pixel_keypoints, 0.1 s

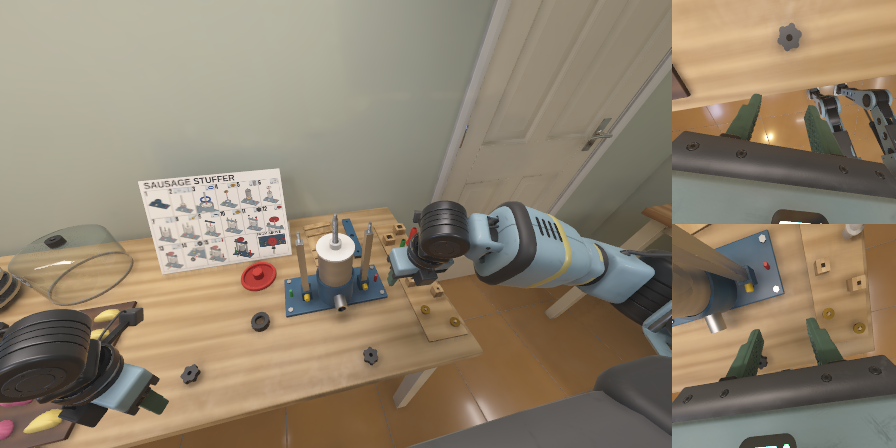R 160 128 525, -5 57 82, 99 -10 13, 54. L -336 309 391, 0 77 63, 98 12 -15, 54. Base. Head -12 40. Camera 1362, 0 -77 -64

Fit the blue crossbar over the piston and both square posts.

R608523540572566530601561527 L262727499 B500500500 E499500
